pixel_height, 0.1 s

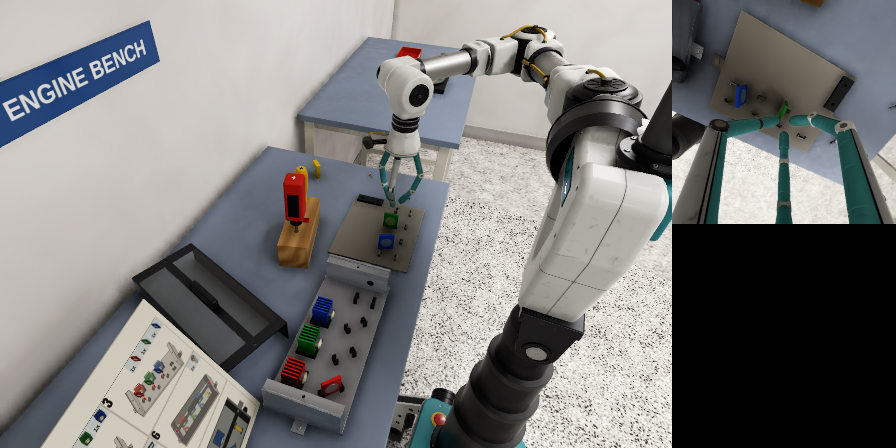R 161 651 838, 0 100 -1, 37 1 93, 19, tips 0 -16 199, 13 8 199, -14 8 199. Base. Camera 741, 1 66 75, 100 -2 0

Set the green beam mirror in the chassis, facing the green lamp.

R393202080501500500503t500498500i502501500m498501500 B500500500
